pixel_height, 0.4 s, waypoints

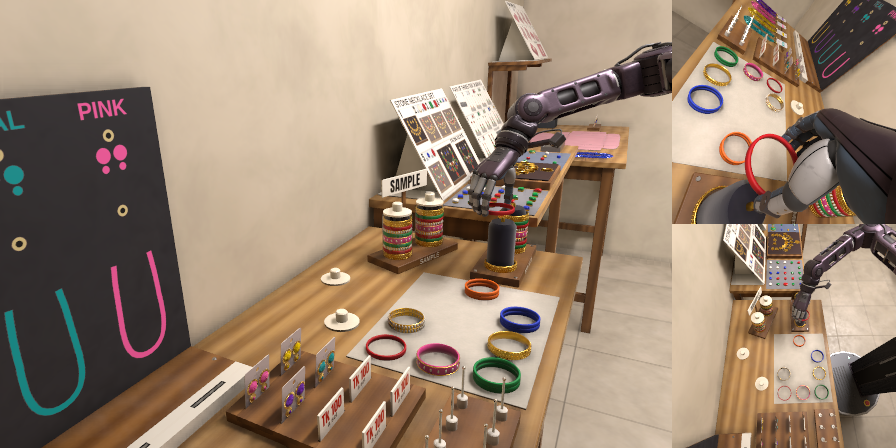R 308 296 940, -1 100 0, -82 0 -58, 60, tips 13 3 105, 18 77 105, 3 75 105, -10 71 102, -23 71 93. Base. Camera 454, -1 32 95, 100 4 0

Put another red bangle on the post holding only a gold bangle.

R503207147500500499485t501511500i500493500m500496500r500500500l499502499 B500500500
